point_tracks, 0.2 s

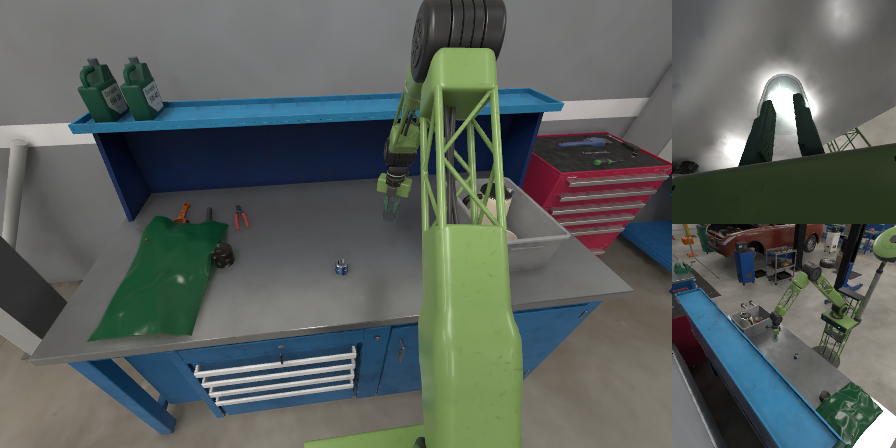R 206 -51 1096, 0 76 65, 92 25 -30, 24. Base. Camera 854, 0 -76 -64
0: (393.5, 182.5, 1.019)
1: (383.8, 208.2, 1.103)
2: (395.0, 211.0, 1.090)
base: (0.000, 0.000, 0.000)

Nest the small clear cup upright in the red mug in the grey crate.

0: (406.7, 182.0, 0.985)
1: (395.4, 208.6, 1.069)
2: (407.8, 211.5, 1.056)
